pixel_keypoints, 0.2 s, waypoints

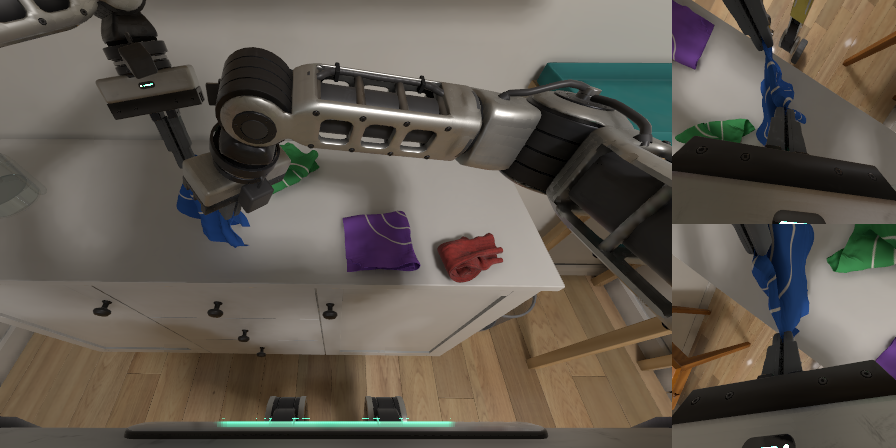R -156 -23 407, -43 40 81, 68 -45 58, 3. L -235 -103 433, 13 82 55, -95 26 -16, 2. Base. Head 0 54. Camera 1285, 0 -58 -81

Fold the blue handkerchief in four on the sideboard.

R400411490381482494393477488 L313274505343404506360399504
